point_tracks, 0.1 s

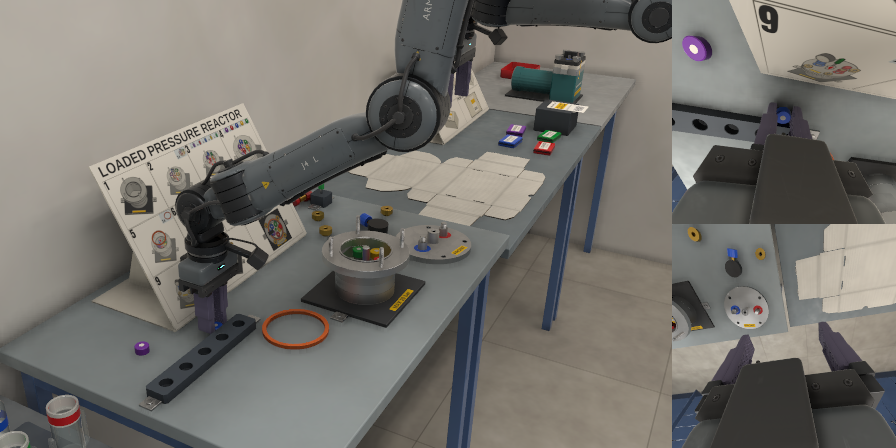R 242 -265 1514, -1 90 43, 47 -38 80, 94. L -205 160 1218, -1 91 42, 48 -36 80, 22. Base. Camera 1510, 1 -90 -43
0: (457.2, 35.7, 1.462)
1: (442.7, 101.4, 1.468)
2: (461.5, 88.3, 1.560)
10: (207.0, 255.0, 1.167)
11: (219.0, 313.4, 1.234)
12: (203.6, 325.2, 1.201)
base: (0.000, 0.000, 0.000)

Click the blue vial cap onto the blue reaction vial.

0: (457.2, 35.7, 1.463)
1: (442.7, 101.3, 1.469)
2: (461.5, 88.3, 1.560)
10: (206.7, 250.6, 1.163)
11: (217.7, 310.2, 1.228)
12: (204.3, 320.2, 1.200)
